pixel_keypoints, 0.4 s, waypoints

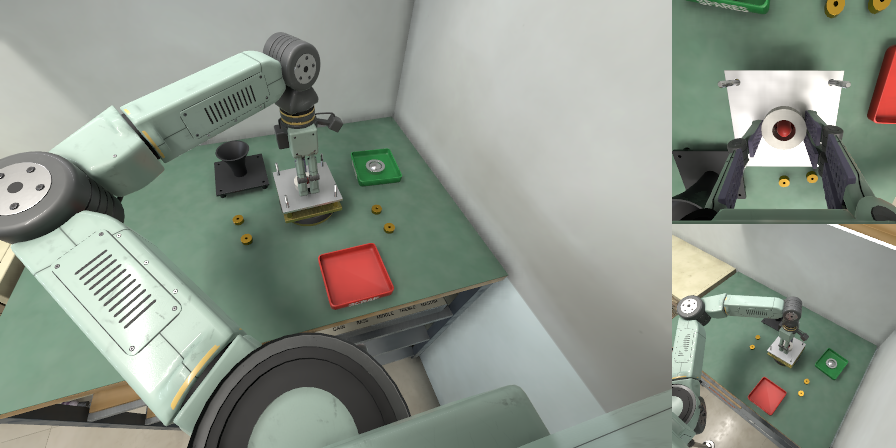R -70 -104 622, 0 62 79, 30 75 -59, 51. Base. Head -15 52. Camera 520, 0 -62 -79

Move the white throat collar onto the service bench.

R458337425462401435468428438 B500500500
